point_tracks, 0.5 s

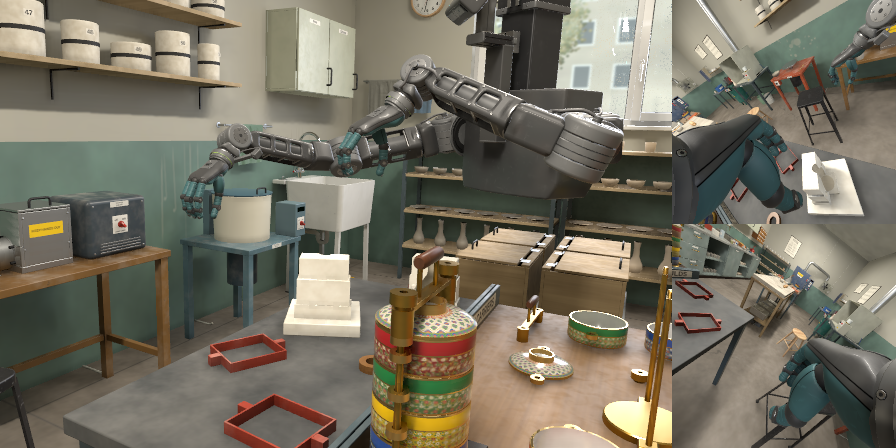R -322 -27 1317, -7 100 5, -49 1 -87, 38, tips 15 20 124, 21 73 126, 4 73 125, -13 74 122. L 57 -115 1117, -9 97 23, 94 0 35, 62, tips 15 -8 124, 21 -85 126, 4 -86 125, -12 -87 122. Base. Camera 424, 3 -98 -18
0: (208.1, 163.6, 1.311)
1: (213.4, 212.2, 1.342)
2: (196.8, 211.9, 1.292)
3: (0.015, 0.020, 0.124)
4: (0.021, 0.073, 0.126)
5: (0.004, 0.073, 0.125)
6: (-0.013, 0.074, 0.122)
10: (367.7, 110.2, 1.089)
11: (379.8, 169.0, 1.131)
12: (343.8, 167.7, 1.102)
13: (0.015, -0.008, 0.124)
14: (0.021, -0.085, 0.126)
15: (0.004, -0.086, 0.125)
16: (-0.012, -0.087, 0.122)
base: (0.000, 0.000, 0.000)

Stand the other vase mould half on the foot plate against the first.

5: (0.004, 0.074, 0.125)
10: (379.4, 121.3, 1.111)
11: (389.8, 178.9, 1.140)
12: (360.7, 177.2, 1.141)
13: (0.015, -0.011, 0.124)
14: (0.021, -0.083, 0.125)
15: (0.004, -0.082, 0.125)
16: (-0.012, -0.082, 0.122)
